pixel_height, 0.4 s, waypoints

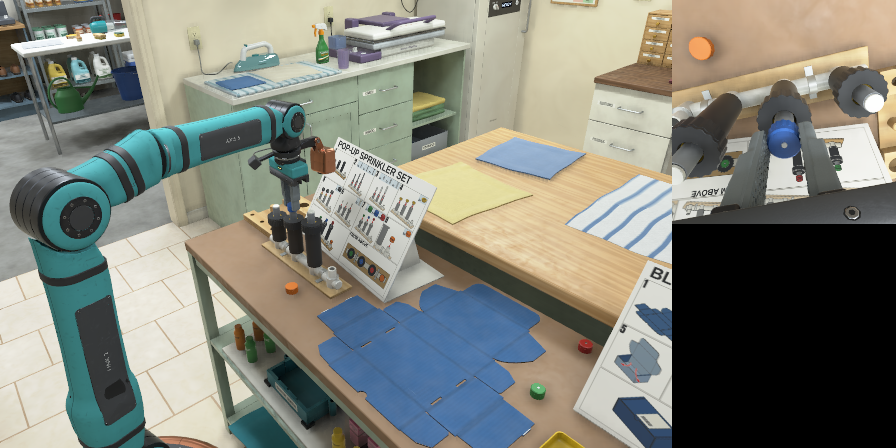R -141 615 1204, 0 100 0, -61 0 79, 26. Base. Camera 793, -2 49 87, 100 4 0

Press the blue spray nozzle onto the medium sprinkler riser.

R291206167500500500488 B500500500
